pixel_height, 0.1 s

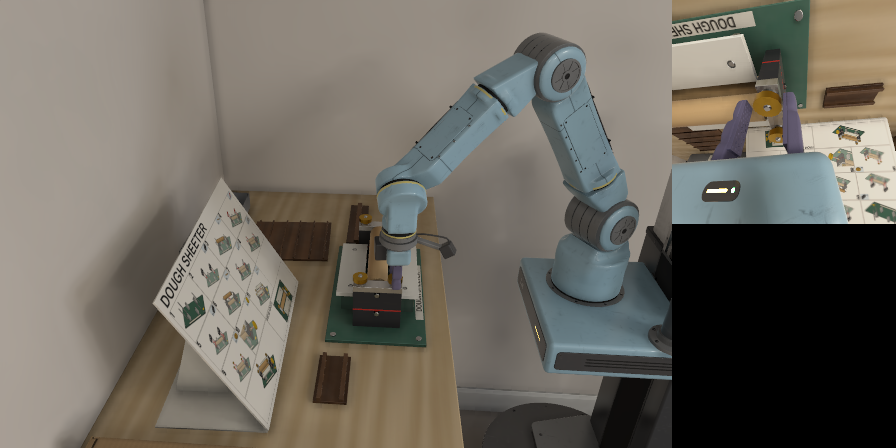R 109 656 913, 0 100 1, 1 1 -100, 38. Base. Camera 783, 0 50 87, 100 1 0

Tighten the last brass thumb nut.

R399280127500441500500
